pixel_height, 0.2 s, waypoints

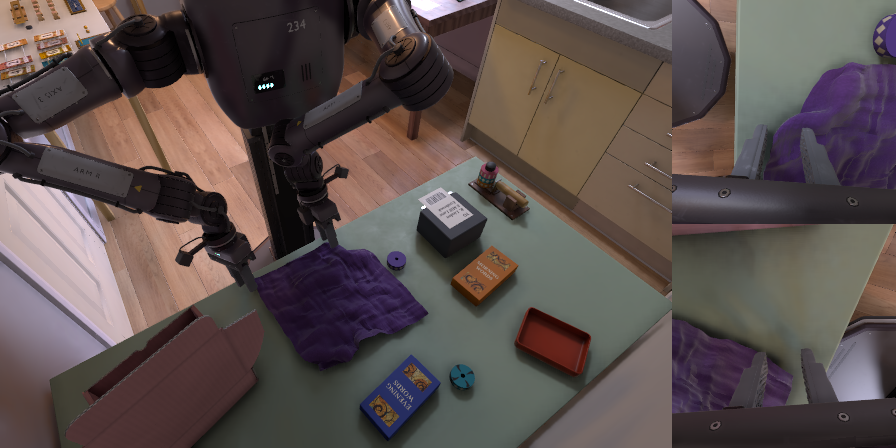R -226 774 467, 24 93 -27, -77 35 54, 32. L -38 770 587, 23 95 -22, 52 -31 -79, 32. Base. Camera 805, -2 77 63, 100 3 0

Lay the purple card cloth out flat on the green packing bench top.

R239280046502502501500 L329230053501500501500
